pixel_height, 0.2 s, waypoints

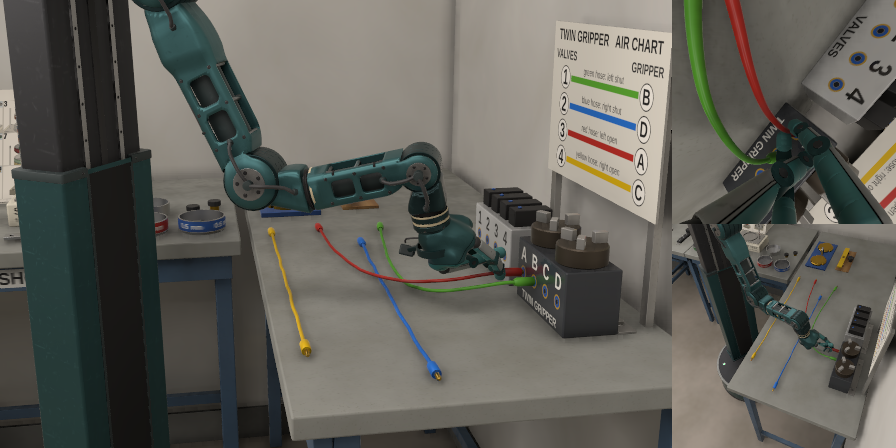R 259 472 1383, 73 59 33, 54 -81 24, 19, tips 0 35 135, 13 7 161, -4 2 155. Base. Camera 526, 0 27 96, 100 1 0

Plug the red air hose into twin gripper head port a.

R497270056500501496485t500500500i490495497m508495495 B500500501
